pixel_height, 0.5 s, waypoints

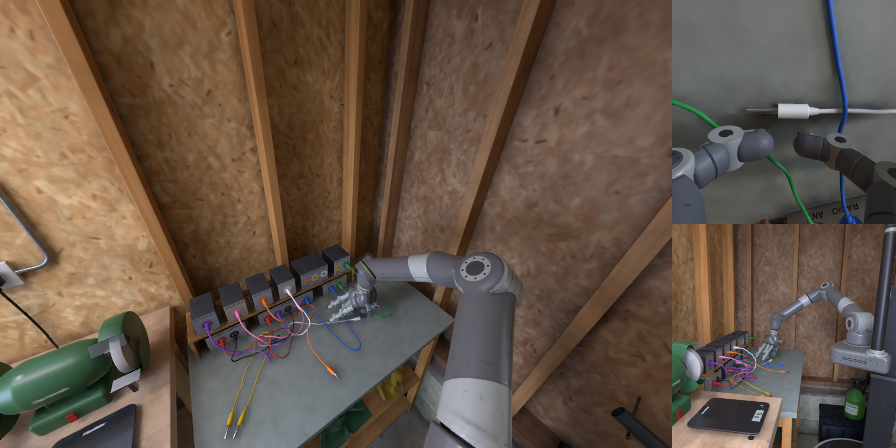R 97 817 658, -8 99 14, -99 -6 -16, 16, tips 0 -21 158, 30 124 157, 0 18 160, -30 125 157. Base. Camera 846, 0 50 87, 100 0 0

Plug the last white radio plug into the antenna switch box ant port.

R355309061497569508501t500500500i500500500m500500500r500500500 B500500500
